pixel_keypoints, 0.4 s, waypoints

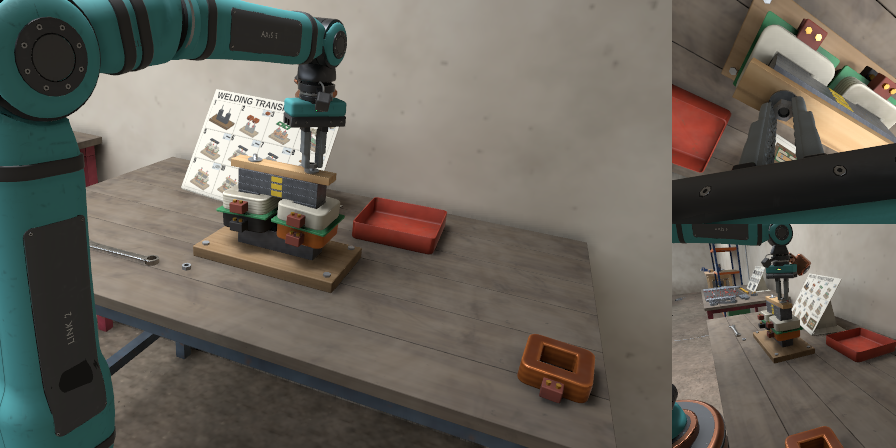R -47 -124 1026, -7 92 39, -91 9 -39, 17. Camera 520, 8 -92 -39

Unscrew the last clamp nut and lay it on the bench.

R479314499477403506474409493
